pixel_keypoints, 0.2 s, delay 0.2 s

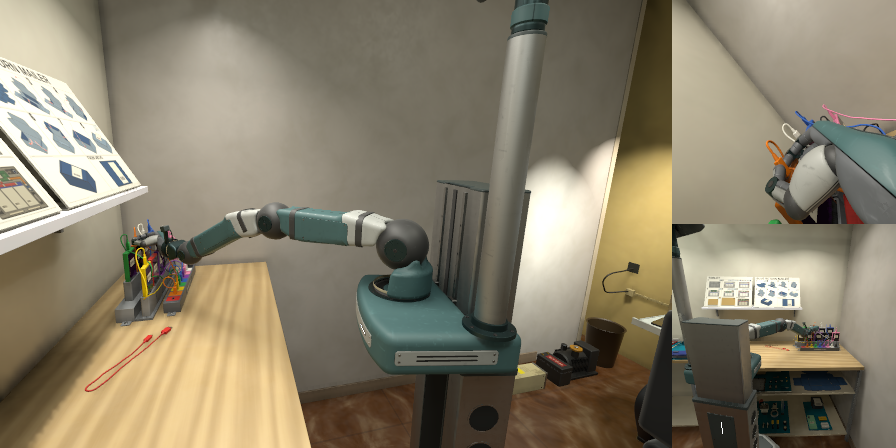R -684 58 1102, -98 9 -17, -19 -31 93, 0, tips 24 39 104, 18 57 108, 6 45 63. Base. Camera 501, 3 -98 -20

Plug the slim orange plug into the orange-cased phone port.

R335518500295526496298521504t495498501i500500498m500499508 B500500500
